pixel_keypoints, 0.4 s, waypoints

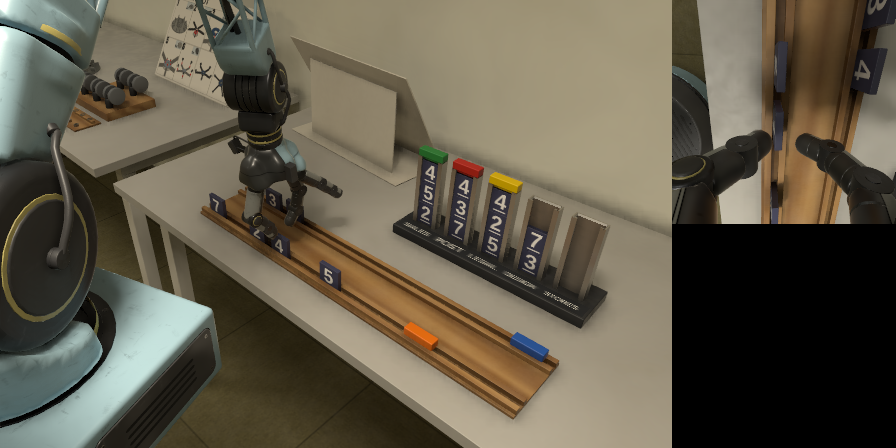R -105 -4 1061, 8 77 63, 69 -49 53, 22, tips 0 -24 176, 30 125 157, 0 21 178, -30 124 157. Camera 678, 0 -83 -56

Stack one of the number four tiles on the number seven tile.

R434440516438522518450508513t500505500i500500500m500493500r500500500
